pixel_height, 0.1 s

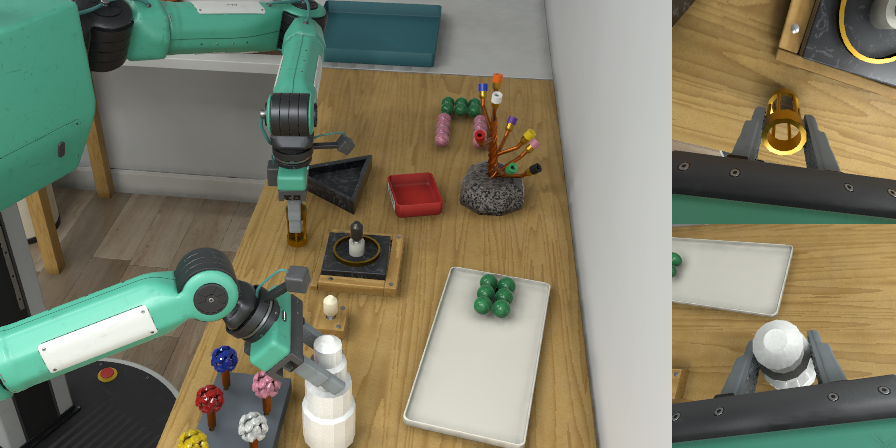R -15 787 780, 71 71 2, 4 0 -100, 48. L -83 868 1233, 0 100 -1, -2 -1 -100, 37. Camera 924, -1 58 81, 100 1 0

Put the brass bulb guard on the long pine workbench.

R331366139500500500490 L295220050500500500515
